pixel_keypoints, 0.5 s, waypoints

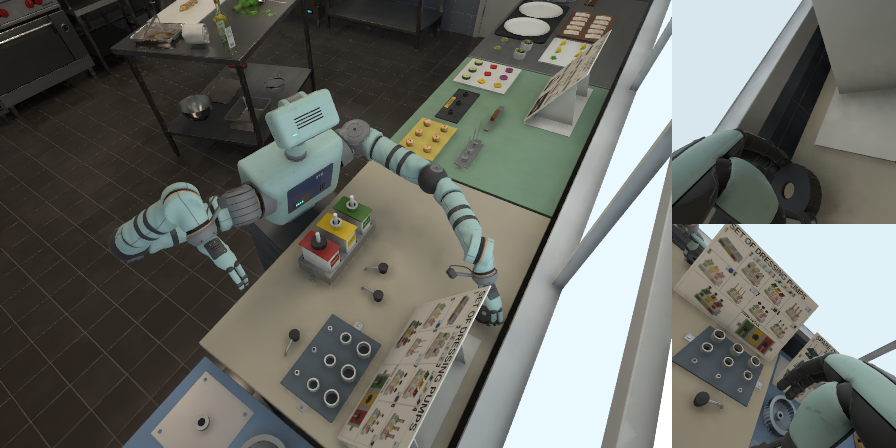R -235 118 858, 6 63 77, 65 56 -51, 57, tips 12 5 104, 20 74 105, 5 74 105. L 413 250 1030, 7 64 77, -44 -67 60, 42, tips 13 -12 105, 20 -66 105, 6 -66 105. Base. Camera 1019, -7 -64 -77

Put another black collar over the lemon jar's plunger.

R383529500390558502408591498t499500501m500500500 L627556477609585472625599488t501475495i499513497m500514496 B500500500
